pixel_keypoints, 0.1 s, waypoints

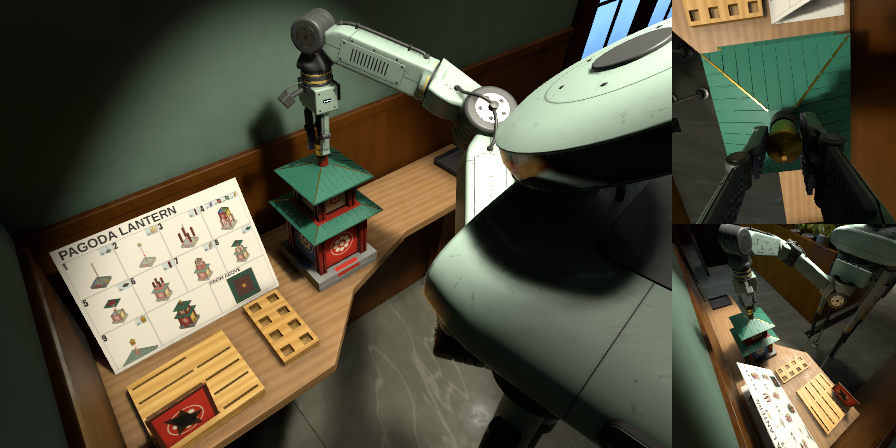R -34 -182 1018, 3 75 66, -49 -56 67, 28. Base. Camera 889, -4 -75 -66

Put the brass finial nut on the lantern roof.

R481304501482389496486369507 B500500500
